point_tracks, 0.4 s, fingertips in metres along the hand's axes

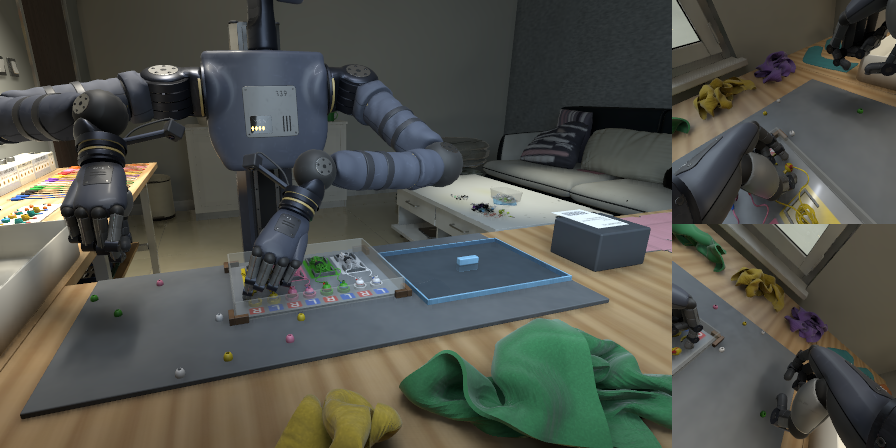R -304 50 582, 2 95 30, 30 28 -91, 11, tips 17 29 106, 17 66 108, 6 43 74, -10 40 66, -21 39 60. L -136 103 657, -41 86 30, 6 -31 95, 11, tips 15 -28 125, 15 -65 126, 6 -44 74, -10 -40 66, -21 -39 60. Base. Camera 324, -2 -95 -30
0: (105.7, 174.4, 0.546)
1: (123.3, 254.0, 0.596)
2: (119.4, 261.8, 0.568)
3 thumb: (0.017, 0.029, 0.106)
4 index: (0.017, 0.066, 0.108)
5 middle: (0.006, 0.043, 0.074)
6 ring: (-0.010, 0.040, 0.066)
7 little: (-0.021, 0.039, 0.060)
10: (277.7, 222.8, 0.621)
11: (252.8, 282.8, 0.672)
12: (247.8, 291.5, 0.643)
13 thumb: (0.015, -0.028, 0.125)
14 index: (0.015, -0.065, 0.126)
15 middle: (0.006, -0.044, 0.074)
16 ring: (-0.010, -0.040, 0.066)
17 little: (-0.021, -0.039, 0.060)
base: (0.000, 0.000, 0.000)

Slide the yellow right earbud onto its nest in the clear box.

0: (105.7, 174.6, 0.546)
1: (123.3, 254.1, 0.596)
2: (119.4, 262.0, 0.568)
4 index: (0.017, 0.065, 0.108)
5 middle: (0.006, 0.043, 0.075)
10: (278.1, 223.3, 0.621)
11: (252.7, 284.3, 0.669)
12: (249.0, 291.0, 0.646)
13 thumb: (0.015, -0.033, 0.125)
14 index: (0.015, -0.059, 0.126)
15 middle: (0.006, -0.044, 0.075)
16 ring: (-0.010, -0.040, 0.065)
17 little: (-0.021, -0.039, 0.059)
